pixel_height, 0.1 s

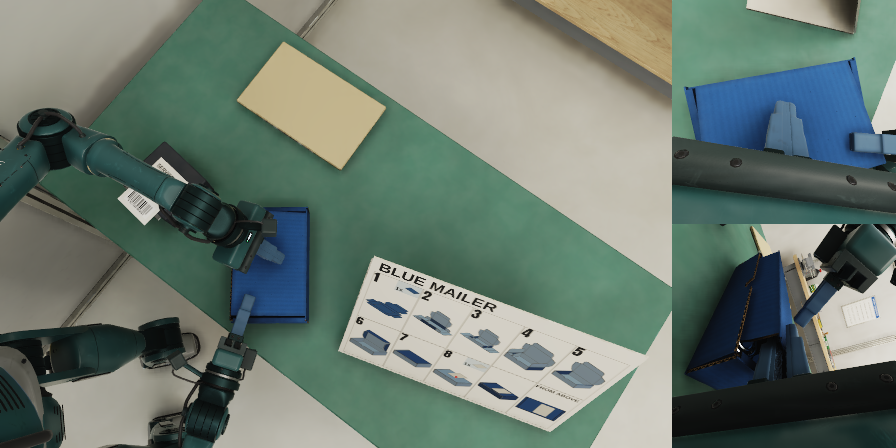R -160 979 72, 29 9 95, 19 -98 4, 7. L -109 965 153, 49 84 -22, -40 -1 -92, 0. Base. Camera 1058, 0 98 22, 100 0 0

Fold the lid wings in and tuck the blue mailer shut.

R247301078500500499497 L276257079500500500501 B500500500
